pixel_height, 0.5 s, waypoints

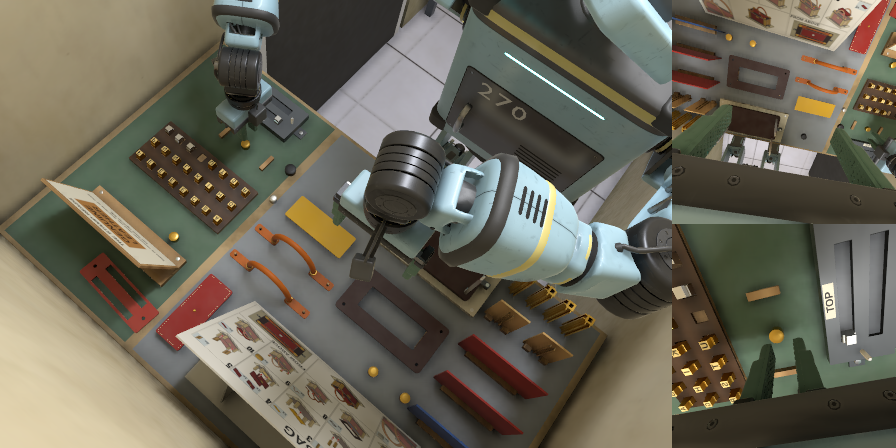R -97 1055 619, 0 100 -1, 64 1 77, 22. L 115 717 253, 0 100 0, -78 0 62, 110. Base. Camera 1115, 8 93 36, 100 -9 0

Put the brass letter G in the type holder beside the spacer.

R180178058 L374242399 B500500500
